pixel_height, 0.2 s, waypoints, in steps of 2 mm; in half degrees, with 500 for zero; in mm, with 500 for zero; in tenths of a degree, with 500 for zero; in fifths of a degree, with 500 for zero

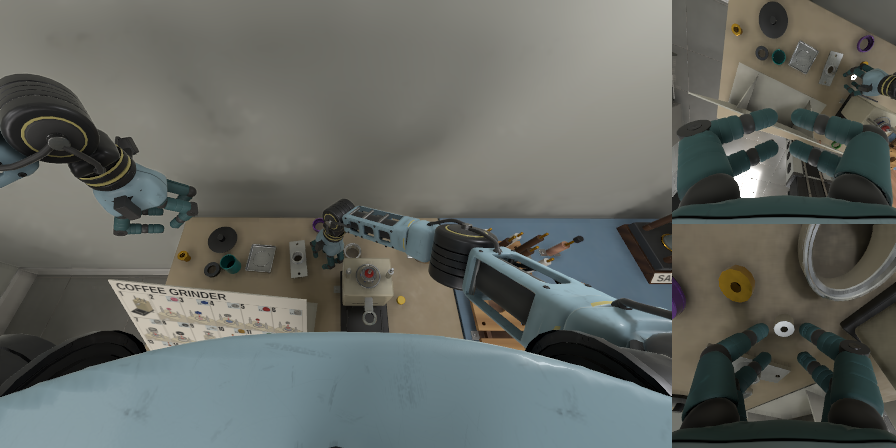R -35 761 281, -21 97 -16, 61 0 -79, 31, tips 19 -23 131, 19 24 131, -19 23 131, -19 -23 131. L -297 397 215, 0 100 0, 94 0 34, 11, tips 19 14 109, 19 -13 109, -19 -13 109, -19 13 109. Base. Head 0 62. Camera 1524, 0 88 47, 100 0 0

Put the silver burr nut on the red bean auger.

R324257382500500500477t500512500i500487500m500488500r500512500 L171221563500500500499t500500499i500500500m500500500r500500500 B500500500 E500500
